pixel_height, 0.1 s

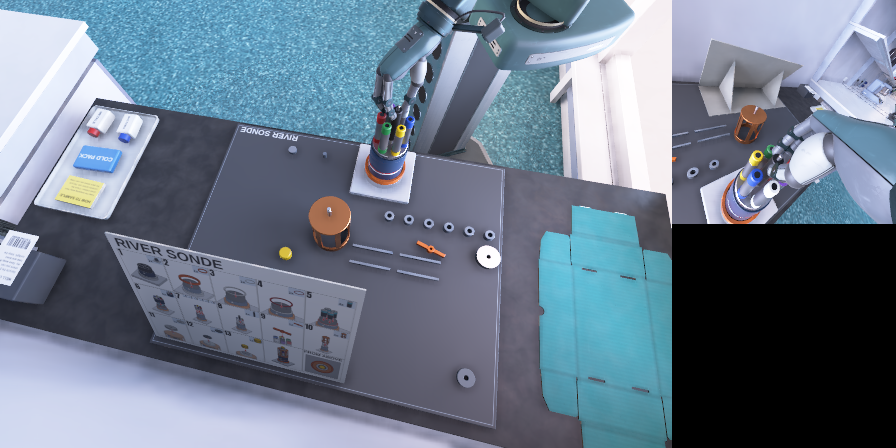R 105 481 421, 5 97 -23, -95 -3 -32, 11, tips 16 32 124, 24 59 126, 7 58 126. Base. Camera 732, -2 93 36, 100 2 0

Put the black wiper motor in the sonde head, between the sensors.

R396109246500500500489t501513496i498492497m500493497 B500500500
